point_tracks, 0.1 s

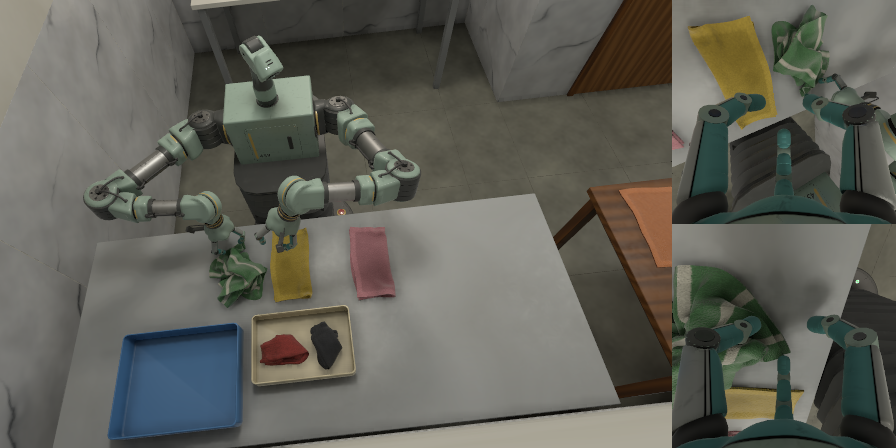R -372 62 1349, 5 47 88, 39 -82 42, 60, tips 0 -38 146, 33 19 146, -33 19 147. L -180 42 1138, -37 48 80, -84 21 -51, 49, tips 0 33 147, 28 -16 147, -28 -16 147. Base. Camera 2029, -5 -48 -88
0: (216.5, 224.7, 1.244)
1: (221.5, 250.8, 1.333)
2: (233.3, 231.5, 1.366)
3: (0.000, -0.038, 0.146)
4: (0.033, 0.019, 0.146)
5: (-0.033, 0.019, 0.147)
10: (284.1, 217.3, 1.042)
11: (262.2, 240.1, 1.121)
12: (284.0, 234.7, 1.156)
13: (0.000, 0.033, 0.147)
14: (0.028, -0.016, 0.147)
15: (-0.028, -0.016, 0.147)
base: (0.000, 0.000, 0.000)

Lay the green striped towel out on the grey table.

0: (217.6, 226.4, 1.253)
1: (222.6, 252.3, 1.341)
2: (234.3, 233.0, 1.375)
10: (284.1, 217.3, 1.042)
11: (262.2, 240.1, 1.121)
12: (284.1, 234.7, 1.156)
15: (-0.028, -0.017, 0.147)
